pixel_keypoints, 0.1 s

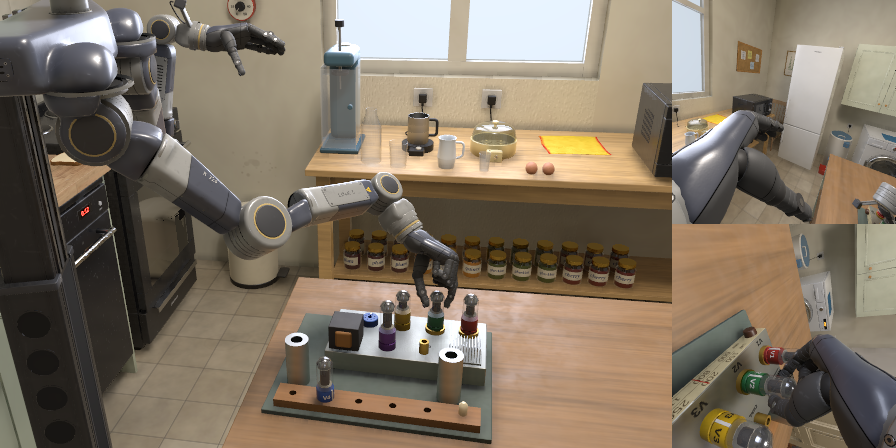R 197 149 1277, -2 98 -18, 100 2 -3, 14, tips 16 25 124, 15 64 125, 7 45 62, -10 43 56, -22 42 51. L -171 -379 1500, 68 69 -22, -72 60 -35, 96, tips 15 12 123, 21 -106 124, 4 -106 125, -13 -107 122, -28 -104 102. Base. Camera 797, -2 -91 -42

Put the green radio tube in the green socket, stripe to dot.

R600522500595612500605613500t499506499i501494499m500500501r500499500l501500500 L391202500405270500443232500 B500500500
